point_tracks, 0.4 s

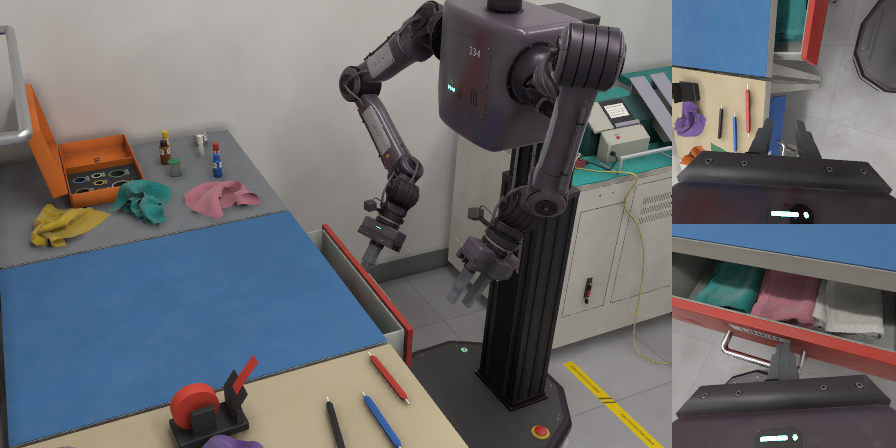R 70 110 1842, -45 89 1, -69 -36 63, 0. L 243 144 1446, -48 81 32, 79 25 56, 32. Base. Camera 1744, -1 -86 -50
0: (385.4, 224.4, 1.840)
1: (366.3, 269.2, 1.835)
2: (360.6, 266.0, 1.848)
10: (494.2, 247.4, 1.408)
11: (469.4, 299.6, 1.461)
12: (450.6, 294.5, 1.432)
base: (0.000, 0.000, 0.000)

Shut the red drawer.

0: (365.9, 231.0, 1.825)
1: (343.4, 274.8, 1.816)
2: (338.0, 271.3, 1.829)
10: (493.5, 247.7, 1.407)
11: (468.8, 299.9, 1.461)
12: (450.0, 294.8, 1.431)
